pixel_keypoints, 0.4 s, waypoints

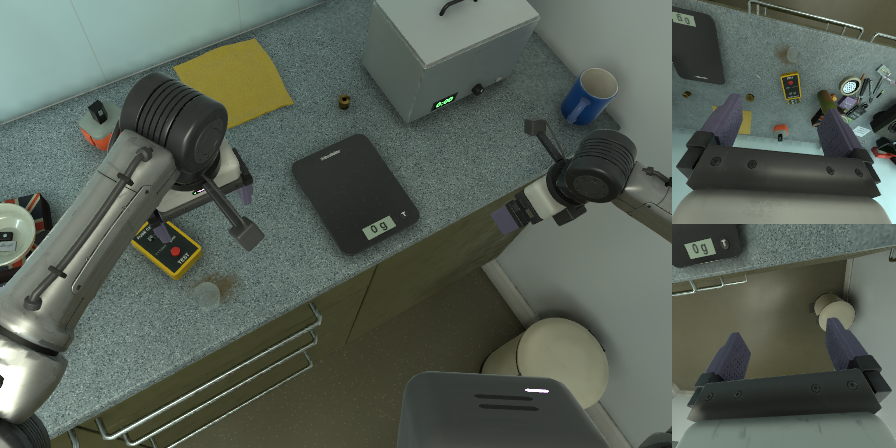R 304 -26 916, -26 29 92, 82 -43 36, 94. L -161 -21 686, -8 42 91, -86 43 -27, 94. Base. Camera 1870, 8 -42 -91

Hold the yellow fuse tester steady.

R647451468579515469619439472 L349394499 B500500500
